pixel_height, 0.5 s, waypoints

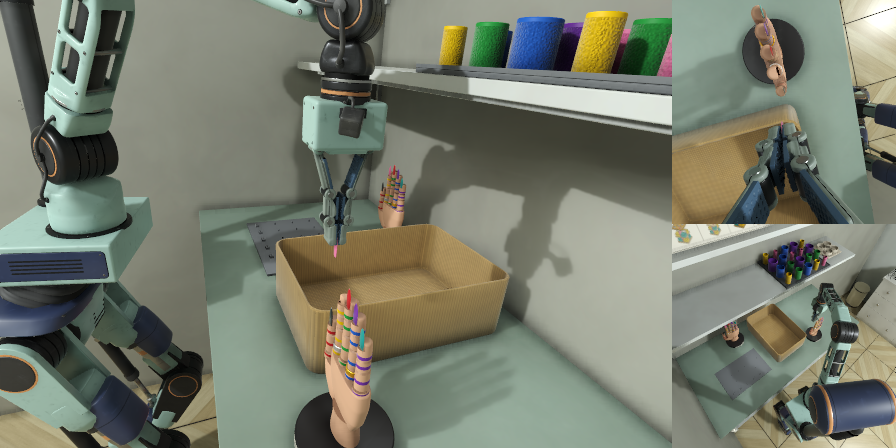R 12 226 512, -1 100 0, -94 -1 -34, 1. Base. Camera 531, 2 39 92, 100 -6 0

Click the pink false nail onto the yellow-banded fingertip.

R339261284499498498499 B500500500
